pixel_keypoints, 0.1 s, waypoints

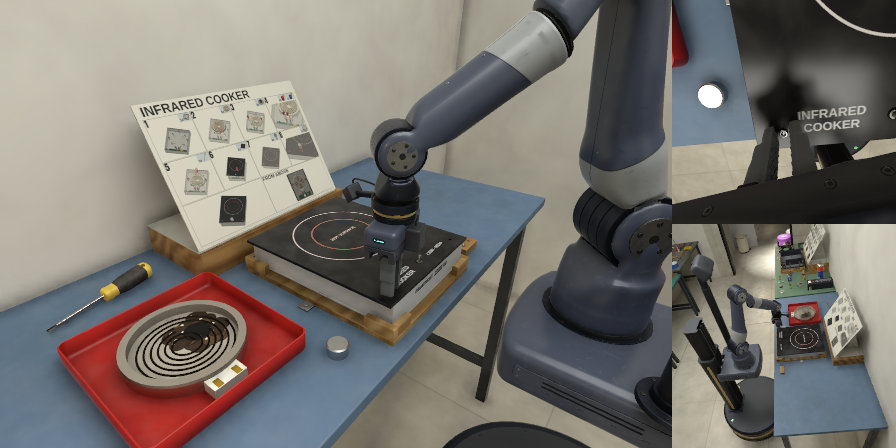R 87 97 669, 1 90 45, 47 -40 79, 15. Base. Camera 466, 0 -89 -45

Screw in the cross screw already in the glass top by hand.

R557488499552593508553582493 B500500500
